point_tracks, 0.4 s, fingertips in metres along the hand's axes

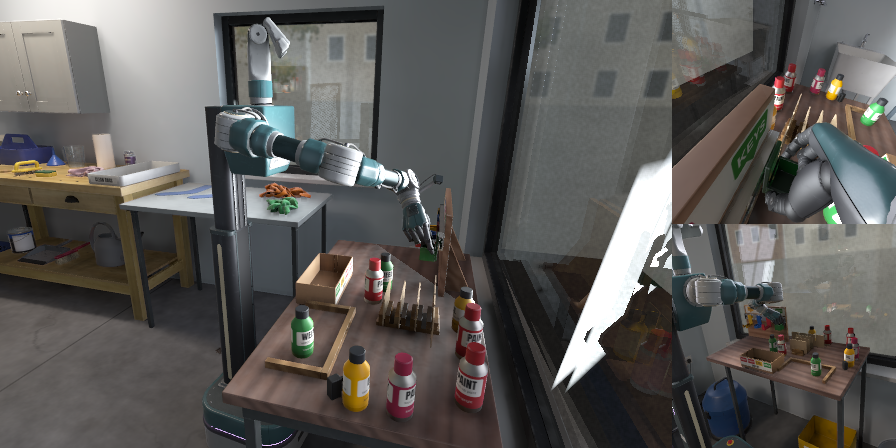R 286 68 1139, 41 90 15, -26 27 -93, 27, tips 16 18 124, 15 75 125, 6 44 63, -10 43 56, -22 41 51. Base. Camera 560, 2 -95 -31
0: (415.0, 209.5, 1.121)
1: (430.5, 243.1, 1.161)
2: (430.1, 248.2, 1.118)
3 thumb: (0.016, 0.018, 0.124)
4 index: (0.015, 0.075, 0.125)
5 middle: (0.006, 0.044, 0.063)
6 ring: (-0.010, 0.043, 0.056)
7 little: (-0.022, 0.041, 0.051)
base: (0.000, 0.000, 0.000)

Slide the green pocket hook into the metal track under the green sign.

0: (415.7, 207.9, 1.139)
1: (430.8, 241.9, 1.172)
2: (430.5, 245.2, 1.143)
3 thumb: (0.018, 0.039, 0.120)
4 index: (0.017, 0.054, 0.120)
5 middle: (0.006, 0.045, 0.063)
7 little: (-0.021, 0.041, 0.052)
